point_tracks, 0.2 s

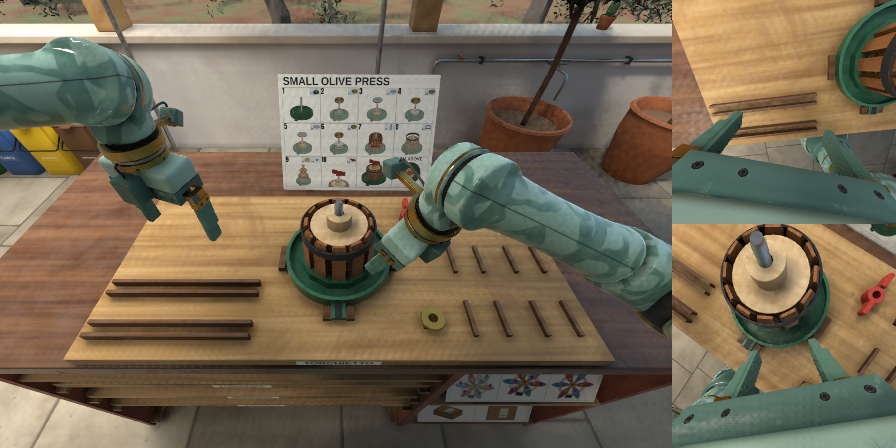R 86 49 480, -27 42 87, 68 -55 48, 66. L -245 -3 451, 0 67 74, 94 25 -23, 110. Base. Head 0 48. Camera 552, 0 -67 -74
0: (424.1, 221.4, 0.376)
1: (369.9, 268.0, 0.459)
2: (400.4, 237.3, 0.500)
10: (142.3, 157.1, 0.362)
11: (215.2, 231.4, 0.436)
12: (148.4, 210.9, 0.466)
base: (0.000, 0.000, 0.000)
head: (-0.001, 0.837)

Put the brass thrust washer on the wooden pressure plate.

0: (440.9, 238.5, 0.390)
1: (402.5, 298.3, 0.460)
2: (420.2, 259.9, 0.509)
10: (142.2, 157.1, 0.362)
11: (215.0, 231.4, 0.436)
12: (148.2, 210.9, 0.466)
